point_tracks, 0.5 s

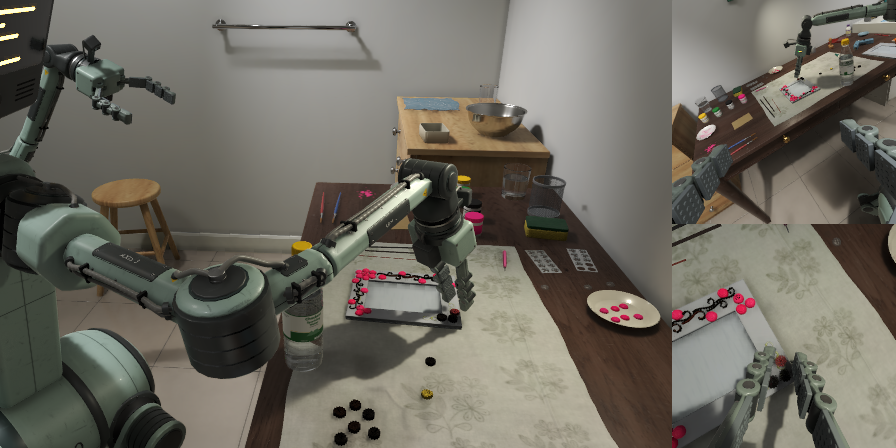R 194 114 860, 30 71 64, 67 32 -67, 22. L -366 -230 1069, 85 49 -17, -43 47 -77, 116. Camera 517, 1 -90 -43
0: (442.8, 242.3, 0.783)
1: (444.9, 288.1, 0.874)
2: (466.5, 298.9, 0.846)
10: (105.6, 81.5, 1.089)
11: (127.8, 119.1, 1.017)
12: (174.6, 98.1, 1.121)

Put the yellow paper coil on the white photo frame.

0: (423.1, 252.5, 0.701)
1: (431.4, 302.4, 0.790)
2: (455.6, 319.3, 0.752)
10: (105.5, 81.4, 1.089)
11: (127.7, 119.1, 1.017)
12: (174.5, 98.1, 1.121)
